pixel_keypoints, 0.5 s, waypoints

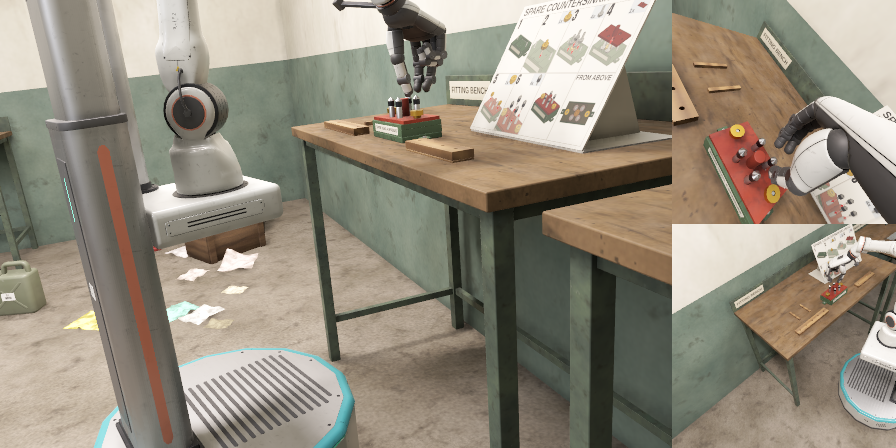R 185 -323 1325, 16 94 30, 67 -33 67, 32, tips 22 40 177, 33 93 178, 9 94 177, -14 57 93, -30 56 84. Base. Camera 1058, -11 -95 -28

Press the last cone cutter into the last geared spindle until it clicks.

R571208498570290496585285500t500496499i500503500m500503500r500500500l500500499 B500500500
